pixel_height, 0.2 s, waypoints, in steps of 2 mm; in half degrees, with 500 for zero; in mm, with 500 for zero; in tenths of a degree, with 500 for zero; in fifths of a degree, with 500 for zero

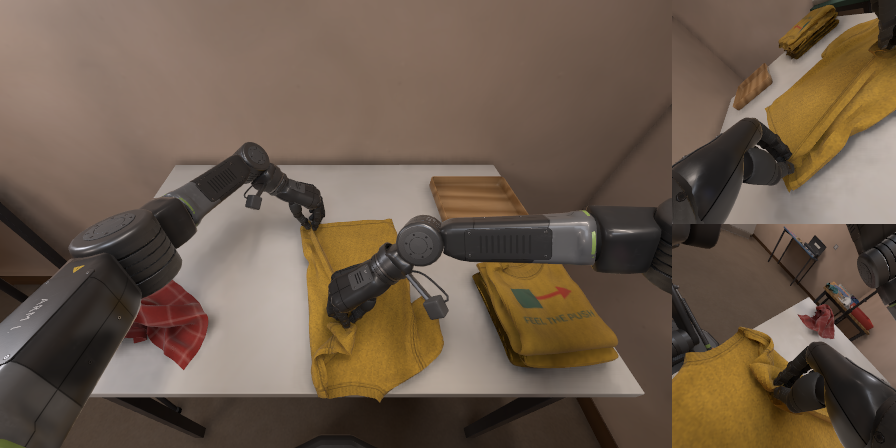R 23 526 250, -7 100 -1, -97 -7 -24, 0, tips 15 38 125, 21 50 126, 5 49 125, -13 47 122, -28 49 109. L -65 535 512, 10 99 0, -99 11 -5, 0, tips 15 -39 125, 21 -54 126, 6 -52 127, -13 -47 122, -28 -49 109. Base. Head 0 42. Camera 1348, 0 72 69, 100 0 0

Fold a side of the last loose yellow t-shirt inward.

R346318412t507542476i497476488m500489494r500500500l500500500 L310224407500499500500t506456474i499524488m499515492r500500500l500500500 B500499500 E499500
